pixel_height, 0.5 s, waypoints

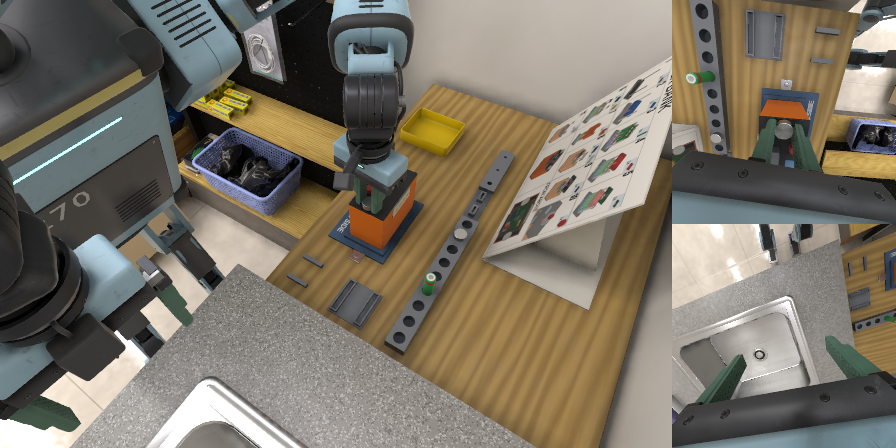R -210 363 124, 0 100 0, 65 0 76, 110. L 25 564 465, 0 100 0, -75 0 66, 23. Base. Camera 692, -5 80 59, 100 6 0

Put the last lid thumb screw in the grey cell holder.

R125361328500500500500 L368198133500449500489 B500500500
